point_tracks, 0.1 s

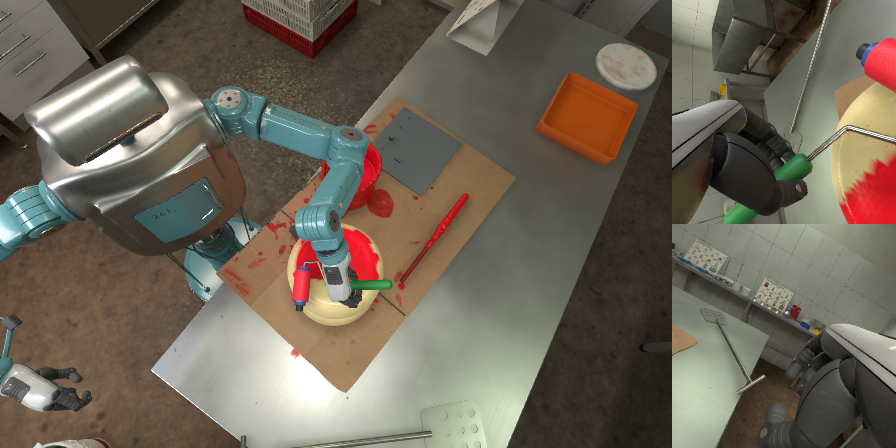R -513 335 763, 40 32 86, 73 46 -51, 17, tips 17 24 107, 17 70 108, 6 44 74. L 41 142 847, 46 21 86, 2 -97 23, 15, tips 16 -30 124, 21 -60 125, 4 -60 126. Base. Camera 1160, 4 -36 -93
0: (19.9, 389.6, 0.660)
1: (82.3, 379.9, 0.773)
2: (89.3, 392.2, 0.753)
3: (0.017, 0.024, 0.107)
4: (0.017, 0.070, 0.108)
5: (0.006, 0.044, 0.074)
10: (327.9, 281.1, 0.743)
11: (353.0, 277.2, 0.851)
12: (352.8, 292.9, 0.843)
13: (0.016, -0.030, 0.124)
14: (0.021, -0.060, 0.125)
15: (0.004, -0.060, 0.126)
base: (0.000, 0.000, 0.000)

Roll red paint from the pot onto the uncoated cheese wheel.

0: (19.9, 389.7, 0.660)
1: (82.3, 379.9, 0.773)
2: (89.3, 392.4, 0.753)
4: (0.017, 0.069, 0.108)
10: (345.7, 282.6, 0.745)
11: (368.5, 282.0, 0.851)
12: (368.5, 291.1, 0.846)
13: (0.017, -0.051, 0.116)
14: (0.020, -0.046, 0.120)
15: (0.004, -0.052, 0.122)
